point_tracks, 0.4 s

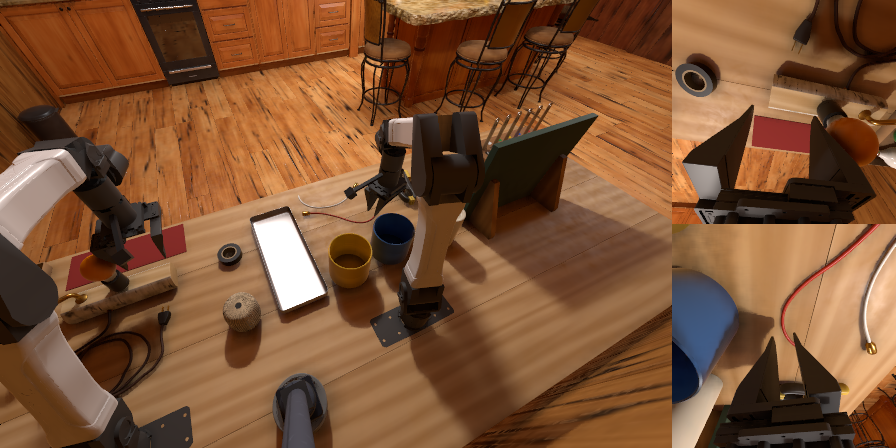R 109 -41 811, -2 62 78, -68 -58 45, 24. L -428 79 612, -2 65 76, -90 31 -29, 75. Camera 641, 0 -64 -77
0: (377.6, 178.8, 0.717)
1: (377.3, 213.4, 0.801)
2: (366.3, 205.0, 0.820)
10: (110.9, 223.4, 0.521)
11: (119.2, 266.0, 0.598)
12: (166.3, 251.1, 0.626)

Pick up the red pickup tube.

0: (377.4, 186.8, 0.744)
1: (377.3, 220.6, 0.825)
2: (366.9, 212.2, 0.846)
